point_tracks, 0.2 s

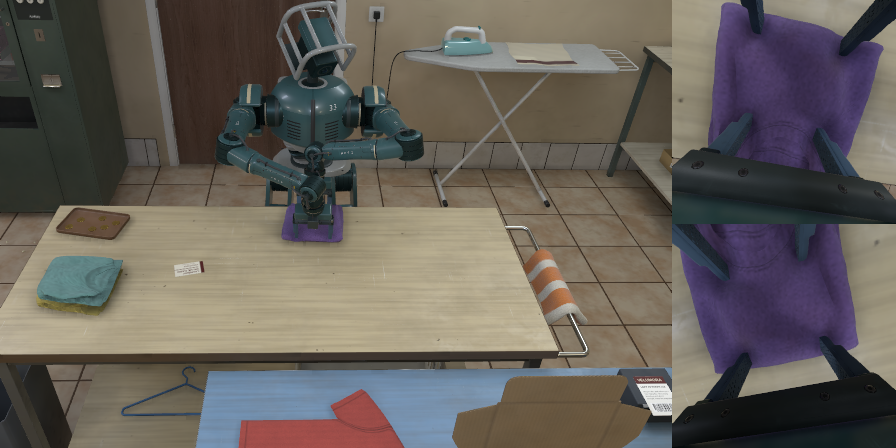R -72 32 1915, -3 65 76, 100 3 1, 95. L -73 -37 2012, -3 92 38, -100 -3 0, 85. Base. Camera 2050, 3 -80 -59
0: (312.3, 207.7, 1.824)
1: (294.2, 232.6, 1.915)
2: (330.4, 233.6, 1.916)
10: (313.7, 177.6, 1.966)
11: (297.4, 211.4, 2.012)
12: (328.8, 212.4, 2.012)
base: (0.000, 0.000, 0.000)

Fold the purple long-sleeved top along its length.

0: (314.2, 205.2, 1.836)
1: (295.6, 230.6, 1.924)
2: (331.7, 230.4, 1.931)
10: (312.7, 175.5, 1.977)
11: (296.7, 209.5, 2.021)
12: (328.0, 209.6, 2.027)
